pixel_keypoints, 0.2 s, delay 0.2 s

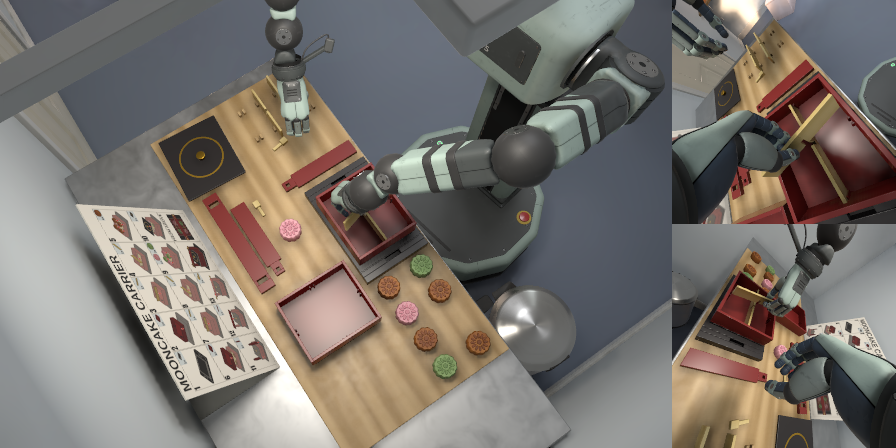R -70 -212 1321, 3 33 95, 10 94 -33, 18, tips 13 24 104, 18 55 105, 4 55 105, -10 56 102. L 47 -29 1322, 27 50 82, 69 50 -53, 0, tips 14 -34 104, 18 -47 103, 4 -46 102, -10 -56 102. Base. Camera 1351, -3 -33 -94

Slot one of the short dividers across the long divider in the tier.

R461302500t500500500i501500500m500500500r500500500 L500431507524482502518475504t501484493i499507497m499506497r500500500 B500500500
